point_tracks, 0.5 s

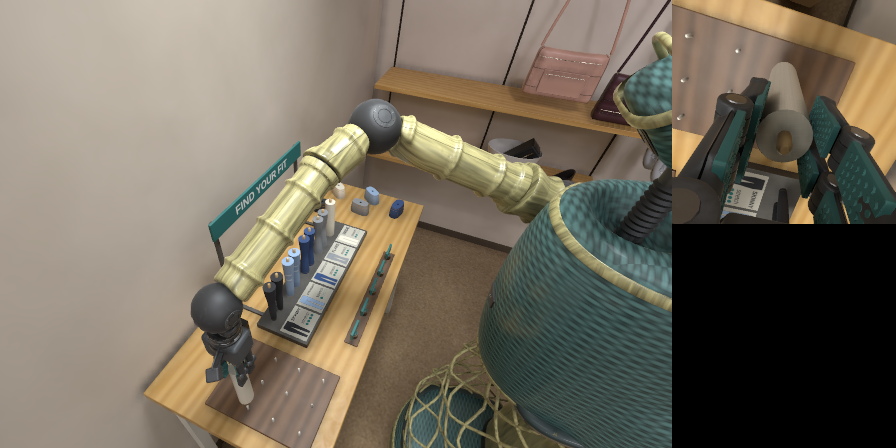R -217 317 752, -4 74 67, -92 -29 26, 32. Camera 963, 4 -74 -67
0: (227.0, 339.0, 0.672)
1: (246.3, 371.9, 0.745)
2: (226.2, 362.3, 0.759)

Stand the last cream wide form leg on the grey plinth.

0: (254.1, 284.7, 0.707)
1: (266.7, 319.9, 0.783)
2: (253.7, 314.4, 0.792)
